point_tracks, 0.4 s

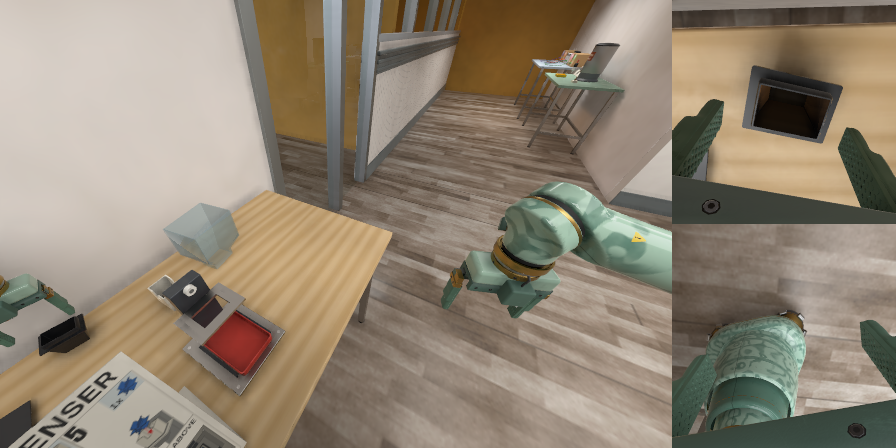R 267 151 416, 0 75 66, 99 10 -11, 110. L -677 229 512, -1 75 66, 68 -47 56, 88. Base. Camera 611, 0 -75 -66
0: (512.8, 263.5, 0.337)
1: (442.6, 299.9, 0.423)
2: (516.9, 309.5, 0.408)
10: (-14.9, 294.5, 0.433)
11: (70.1, 306.9, 0.542)
12: (2.9, 341.2, 0.482)
base: (0.000, 0.000, 0.000)

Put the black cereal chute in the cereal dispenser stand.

0: (512.8, 263.5, 0.337)
1: (442.6, 299.9, 0.423)
2: (516.8, 309.5, 0.409)
10: (1.1, 299.5, 0.451)
11: (80.3, 310.6, 0.559)
12: (16.6, 343.9, 0.500)
